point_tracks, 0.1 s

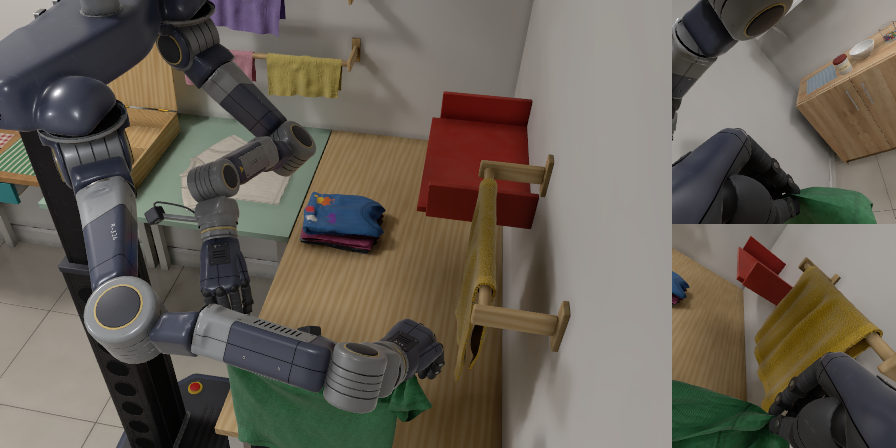R 109 219 967, 17 59 79, 56 -72 42, 0, tips 16 43 125, 22 55 126, 3 51 125, -13 47 121, -28 49 109. L -192 164 1035, 5 91 41, -17 -40 90, 0, tips 14 -38 125, 21 -50 126, 2 -48 126, -13 -47 121, -27 -49 109. Base. Camera 1982, 0 -77 -64
0: (398.6, 328.8, 0.872)
1: (402.1, 369.7, 0.962)
2: (408.7, 359.2, 0.971)
3: (0.016, 0.043, 0.125)
4: (0.022, 0.055, 0.126)
5: (0.003, 0.051, 0.125)
6: (-0.013, 0.047, 0.121)
7: (-0.028, 0.049, 0.109)
10: (209.7, 257.5, 0.986)
11: (219.3, 318.4, 1.044)
12: (219.3, 325.0, 1.026)
13: (0.014, -0.038, 0.125)
14: (0.021, -0.050, 0.126)
15: (0.002, -0.048, 0.126)
16: (-0.013, -0.047, 0.121)
17: (-0.027, -0.049, 0.109)
base: (0.000, 0.000, 0.000)

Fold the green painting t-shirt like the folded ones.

0: (398.5, 328.6, 0.872)
1: (402.1, 369.5, 0.962)
2: (408.7, 359.0, 0.971)
3: (0.020, 0.078, 0.106)
4: (0.019, 0.033, 0.116)
5: (0.005, 0.042, 0.120)
10: (209.6, 257.3, 0.985)
11: (219.1, 318.3, 1.044)
12: (219.1, 324.8, 1.026)
13: (0.019, -0.073, 0.107)
14: (0.019, -0.031, 0.117)
15: (0.005, -0.038, 0.120)
